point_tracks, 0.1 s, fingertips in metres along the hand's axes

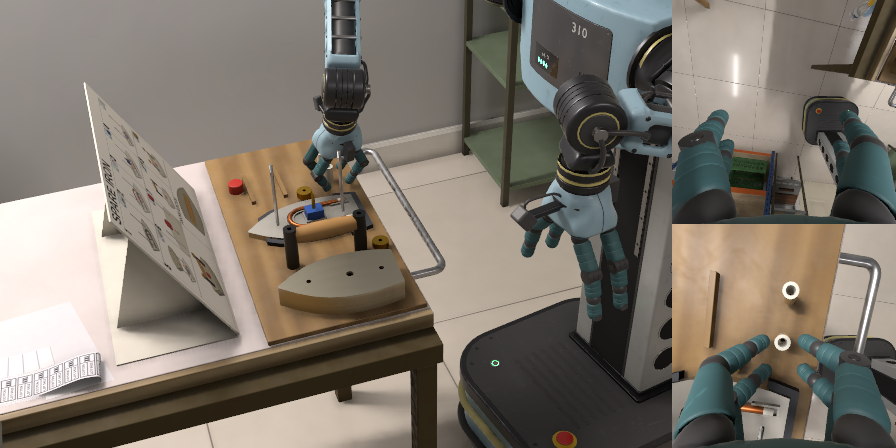R -4 -91 1827, -7 61 79, 90 -30 32, 28, tips 19 -22 131, 19 22 131, -19 23 131, -19 -22 131. L 285 58 1194, 6 80 60, -44 -52 73, 112, tips 19 66 131, 19 -66 131, -19 -66 131, -19 66 131. Base. Camera 1057, -6 -80 -60
0: (337.9, 128.6, 1.732)
1: (321.1, 177.1, 1.819)
2: (344.6, 169.6, 1.834)
3 thumb: (0.019, -0.022, 0.131)
4 index: (0.019, 0.022, 0.131)
5 middle: (-0.019, 0.023, 0.131)
6 ring: (-0.019, -0.022, 0.131)
10: (580.5, 190.1, 1.122)
11: (539.3, 242.3, 1.242)
12: (606.8, 303.1, 1.146)
13 thumb: (0.019, 0.066, 0.131)
14 index: (0.019, -0.066, 0.131)
15 middle: (-0.019, -0.066, 0.131)
16 ring: (-0.019, 0.066, 0.131)
base: (0.000, 0.000, 0.000)

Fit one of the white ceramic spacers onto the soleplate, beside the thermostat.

0: (337.9, 128.7, 1.732)
1: (323.3, 176.6, 1.820)
2: (342.3, 170.5, 1.833)
3 thumb: (0.019, -0.017, 0.131)
4 index: (0.019, 0.017, 0.131)
5 middle: (-0.019, 0.018, 0.131)
6 ring: (-0.019, -0.017, 0.131)
10: (580.6, 190.3, 1.122)
11: (539.4, 242.4, 1.242)
12: (606.9, 303.3, 1.146)
